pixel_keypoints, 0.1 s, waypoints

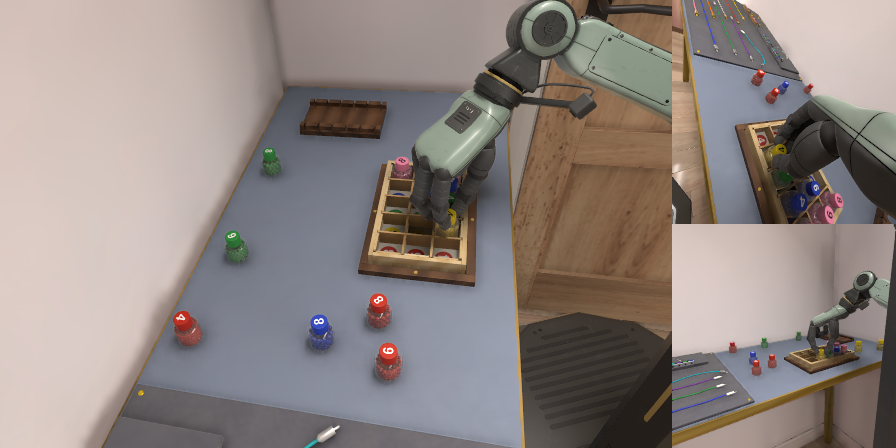R 162 -19 726, 2 74 68, -86 35 -36, 13, tips 19 38 149, 31 71 150, 8 69 150, -14 52 67. Base. Camera 574, -8 -70 -71

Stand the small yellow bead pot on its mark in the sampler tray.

R623377502616477499606485506t502508498i498492497m500497498r500500500 B499500500
